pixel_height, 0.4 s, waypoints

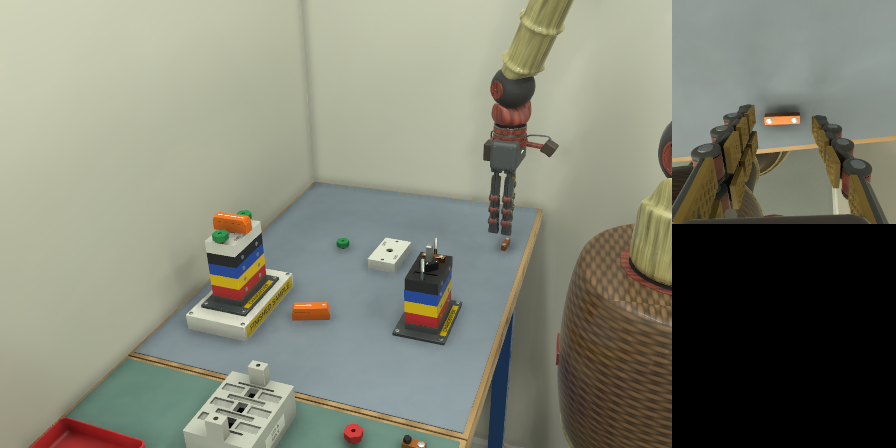R 319 640 1264, 0 100 -1, 45 1 89, 52. Camera 705, -2 45 89, 100 5 0

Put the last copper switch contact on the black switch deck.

R502231035501500500500
